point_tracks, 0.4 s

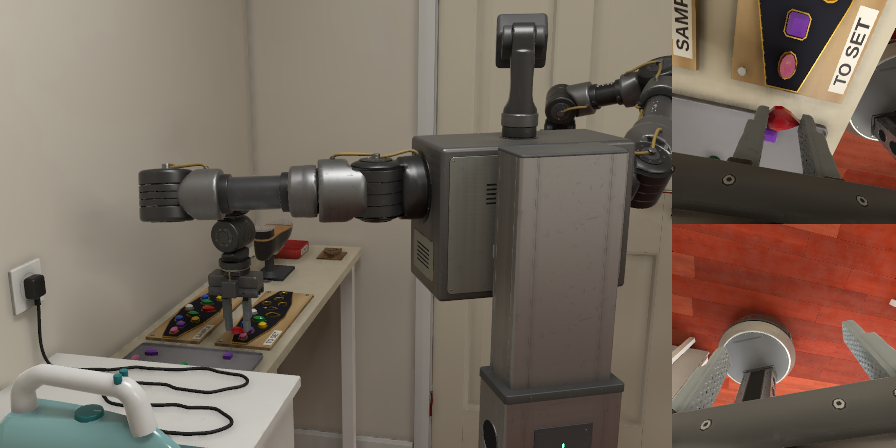R 558 -25 1926, 2 97 25, 98 -6 18, 110. L -215 222 1657, 2 97 24, 97 4 -23, 30. Base. Camera 679, -2 -97 -24
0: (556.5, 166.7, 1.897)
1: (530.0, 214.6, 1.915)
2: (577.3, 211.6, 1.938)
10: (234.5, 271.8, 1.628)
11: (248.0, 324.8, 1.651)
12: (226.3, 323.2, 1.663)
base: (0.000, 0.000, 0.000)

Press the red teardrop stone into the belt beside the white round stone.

0: (556.6, 166.7, 1.897)
1: (530.1, 214.7, 1.915)
2: (577.4, 211.7, 1.938)
10: (253.8, 259.0, 1.720)
11: (260.0, 308.9, 1.747)
12: (251.9, 308.3, 1.752)
